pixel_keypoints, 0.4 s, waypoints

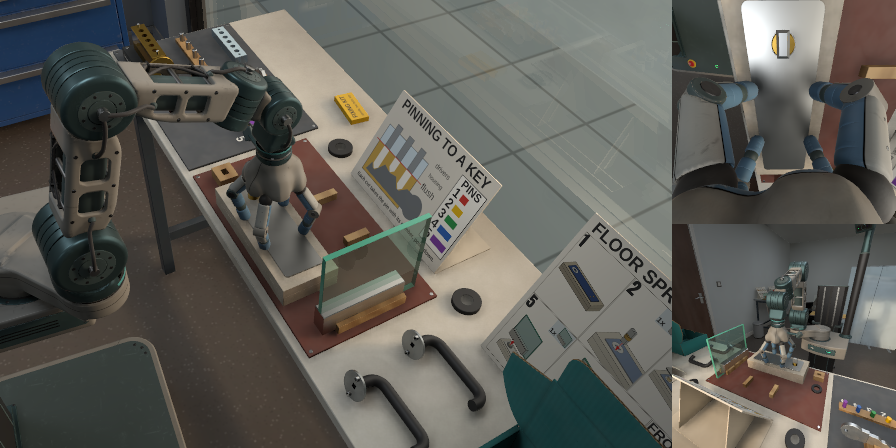R -113 -8 1245, -6 67 74, 97 23 -12, 91, tips 0 -56 157, 54 0 157, 0 55 157, -55 0 157. Base. Camera 984, 7 -67 -74

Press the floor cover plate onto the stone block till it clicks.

R438419499405478500472501498t500491501i510500500m500510500r491500500 B500500500
